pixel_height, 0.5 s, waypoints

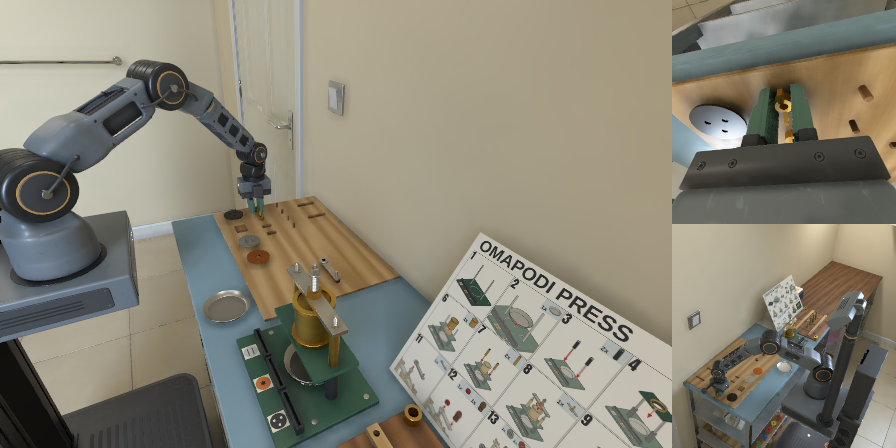R -240 535 1034, 0 100 0, 88 0 47, 17. Base. Camera 557, 2 49 87, 100 -5 0

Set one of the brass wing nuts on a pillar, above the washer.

R257200072500501500491 B500500500
